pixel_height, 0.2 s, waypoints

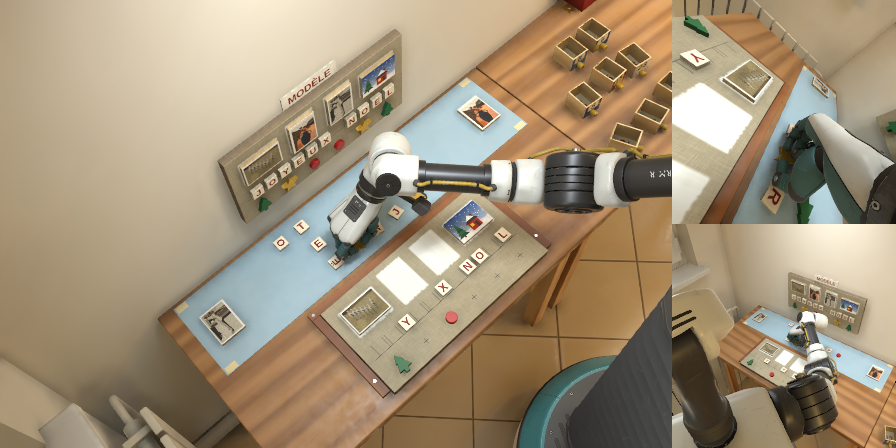R -66 1296 644, 0 100 0, -76 0 -65, 6, tips 17 32 106, 18 61 108, 6 44 74, -10 40 65, -21 39 59. Base. Camera 1298, -7 88 47, 100 8 0

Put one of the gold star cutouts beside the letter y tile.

R382271053500499501496t501503499i500498499m500500493r500501494l501501494 B500500500
